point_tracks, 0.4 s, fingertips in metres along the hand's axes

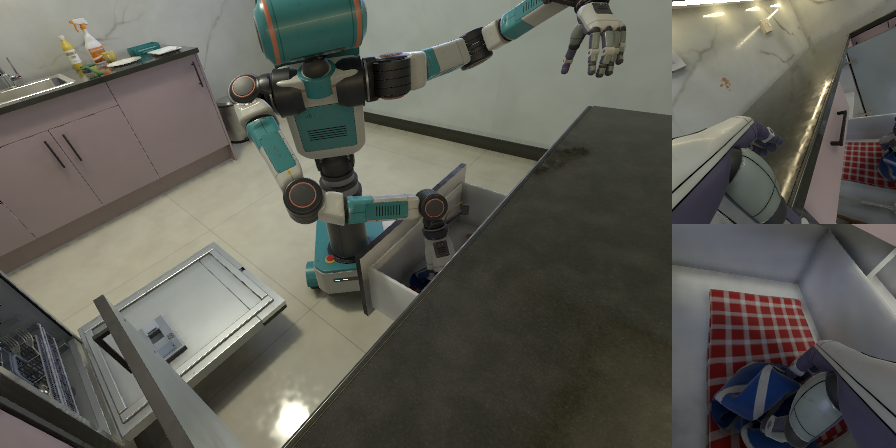R 315 135 928, 27 53 80, 10 82 -57, 45, tips 15 17 125, 20 75 124, 2 81 127, -13 83 123, -30 83 106. L 555 -352 751, -2 89 46, 6 -46 88, 93, tips 15 10 122, 21 -103 119, 4 -105 123, -13 -106 119, -28 -102 98. Camera 1208, -15 -76 -63
0: (447.1, 251.3, 0.832)
1: (443.7, 260.6, 0.947)
2: (450.5, 281.6, 0.909)
3 thumb: (0.015, 0.017, 0.125)
4 index: (0.020, 0.075, 0.124)
5 middle: (0.002, 0.081, 0.127)
6 ring: (-0.013, 0.083, 0.123)
7 little: (-0.030, 0.083, 0.106)
10: (599.4, 5.7, 0.695)
11: (565.0, 67.3, 0.801)
12: (594.4, 69.8, 0.701)
13 thumb: (0.015, 0.010, 0.122)
14 index: (0.021, -0.103, 0.119)
15 middle: (0.004, -0.105, 0.123)
16 ring: (-0.013, -0.106, 0.119)
17 little: (-0.028, -0.102, 0.098)

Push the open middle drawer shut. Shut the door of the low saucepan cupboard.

0: (445.8, 236.6, 0.793)
1: (440.0, 240.8, 0.922)
2: (452.2, 277.7, 0.858)
3 thumb: (0.015, -0.010, 0.122)
4 index: (0.021, 0.104, 0.119)
5 middle: (0.004, 0.105, 0.123)
6 ring: (-0.012, 0.106, 0.119)
7 little: (-0.028, 0.102, 0.098)
10: (591.0, 11.2, 0.686)
11: (557.5, 71.7, 0.794)
12: (585.4, 77.1, 0.696)
